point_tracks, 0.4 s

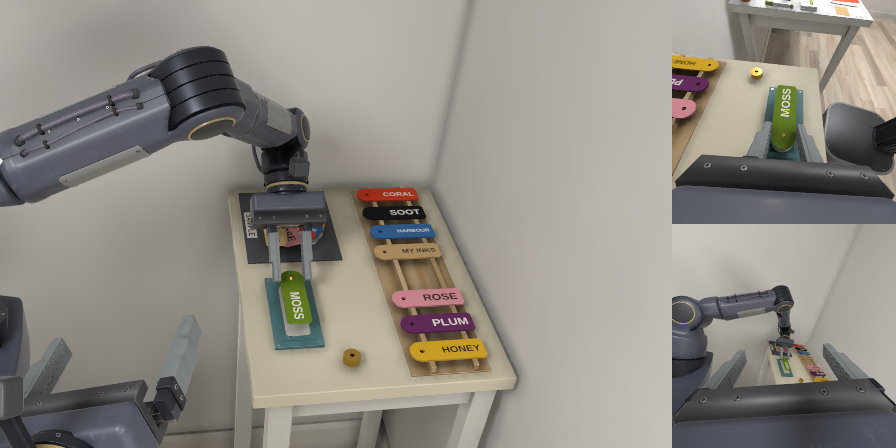R -175 99 638, 10 -54 84, 95 -19 -23, 110. L -67 74 1183, 7 98 -17, -98 4 -21, 35. Base. Camera 825, 10 -79 -61
0: (63.5, 460.9, 0.537)
1: (51.5, 355.9, 0.653)
2: (193.2, 332.0, 0.622)
10: (286.0, 194.8, 1.203)
11: (272.9, 273.0, 1.177)
12: (308.8, 271.2, 1.188)
base: (0.000, 0.000, 0.000)

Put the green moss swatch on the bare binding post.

0: (63.4, 461.3, 0.537)
1: (51.5, 356.2, 0.653)
2: (193.2, 332.2, 0.622)
10: (285.5, 200.1, 1.209)
11: (275.3, 277.8, 1.183)
12: (305.5, 276.3, 1.193)
